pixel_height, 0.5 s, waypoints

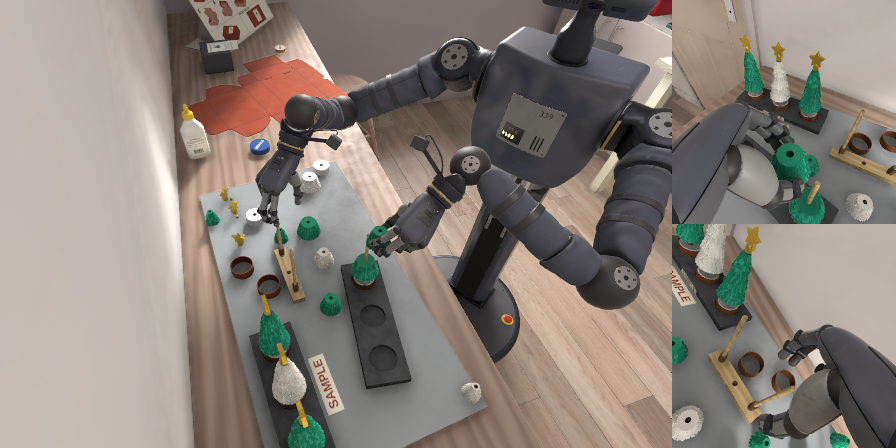R -108 671 626, 5 100 -7, -61 -2 -79, 67, tips 15 6 124, 24 87 125, 6 88 125, -10 40 66, -21 39 60. L 101 638 521, -53 82 22, 39 0 92, 37, tips 15 -19 125, 24 -70 126, 6 -72 126, -10 -40 64, -22 -39 58. Base. Camera 883, 1 75 66, 100 -1 0

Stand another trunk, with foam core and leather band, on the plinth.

R274204222506500508501t500500500i500500500m500500500r500500499l500500500 L380235246500500500496t500497500i500501500m500502500r500500501l500500501 B500500500
